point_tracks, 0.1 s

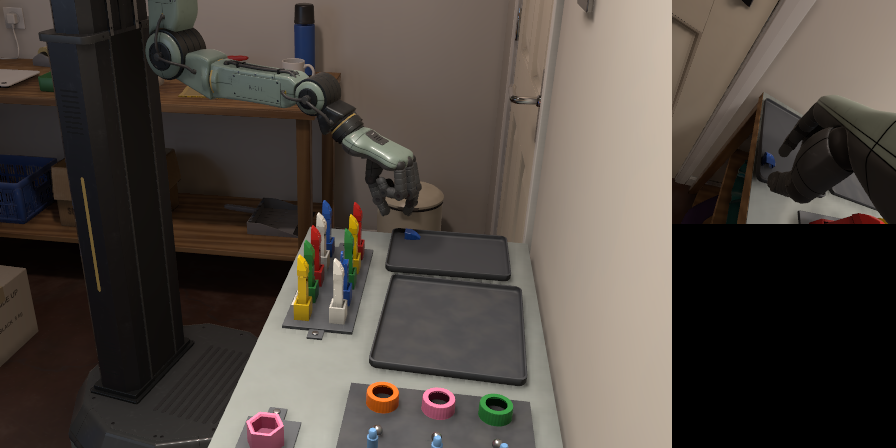R 116 -33 1381, 14 94 31, 89 2 -46, 13, tips 19 33 149, 21 79 150, 8 52 90, -13 49 80. Base. Camera 617, 1 -91 -42
0: (387.8, 145.3, 1.343)
1: (387.1, 205.8, 1.388)
2: (403.0, 206.0, 1.373)
3: (0.019, 0.033, 0.149)
4: (0.021, 0.079, 0.150)
5: (0.008, 0.052, 0.090)
6: (-0.013, 0.049, 0.080)
base: (0.000, 0.000, 0.000)

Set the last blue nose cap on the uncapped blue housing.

0: (389.6, 144.8, 1.339)
1: (387.7, 205.7, 1.384)
2: (404.5, 205.2, 1.373)
3: (0.020, 0.033, 0.149)
5: (0.008, 0.052, 0.089)
